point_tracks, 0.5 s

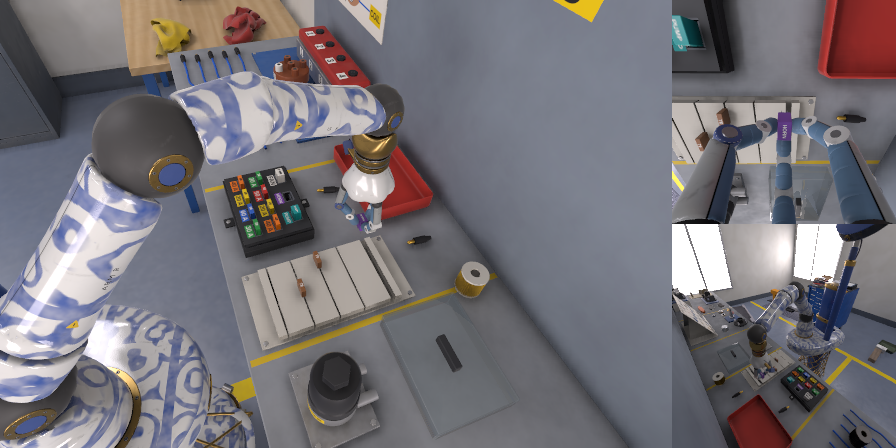R 53 -8 762, -4 63 77, 99 13 -6, 13, tips 0 -15 146, 13 9 147, -11 6 145. Camera 677, 5 -63 -77
0: (368.4, 174.6, 0.669)
1: (353.7, 218.1, 0.763)
2: (370.2, 220.2, 0.761)
3: (0.000, -0.015, 0.146)
4: (0.013, 0.009, 0.147)
5: (-0.011, 0.006, 0.145)

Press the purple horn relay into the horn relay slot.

0: (318.1, 146.0, 0.689)
1: (312.9, 190.4, 0.785)
2: (322.6, 191.7, 0.784)
3: (0.000, -0.003, 0.140)
4: (-0.001, -0.004, 0.137)
5: (0.000, 0.001, 0.139)
